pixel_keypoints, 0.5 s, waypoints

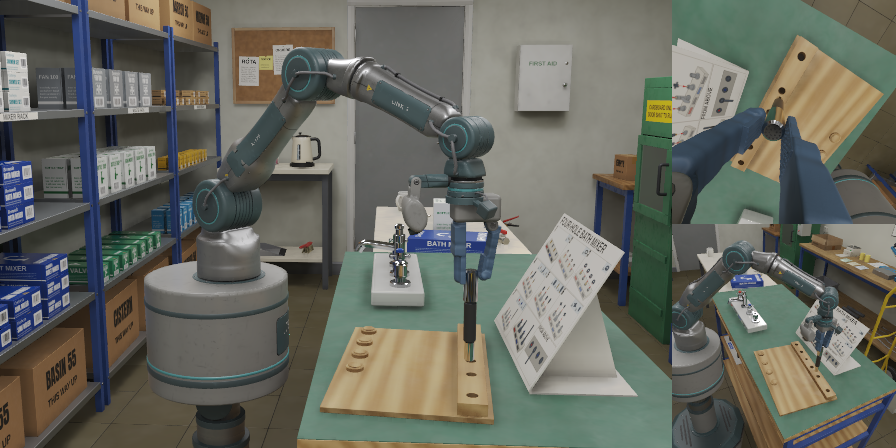R 231 94 1301, 1 99 17, -100 2 -7, 25. Base. Camera 528, 0 -98 -17

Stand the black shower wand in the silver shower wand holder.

R600431636605517634595517635 B500500500
